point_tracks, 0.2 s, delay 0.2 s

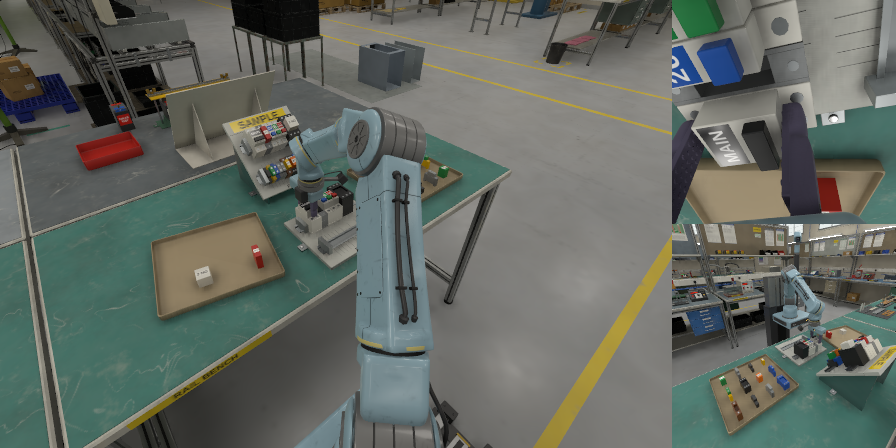R -65 -34 913, 0 75 67, 63 52 -58, 52. Base. Camera 653, 0 -75 -66
0: (309.5, 174.6, 0.834)
1: (304.4, 204.6, 0.934)
2: (319.5, 217.3, 0.892)
base: (0.000, 0.000, 0.000)

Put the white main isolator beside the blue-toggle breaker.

0: (309.6, 174.7, 0.832)
1: (303.9, 204.1, 0.935)
2: (320.6, 218.1, 0.888)
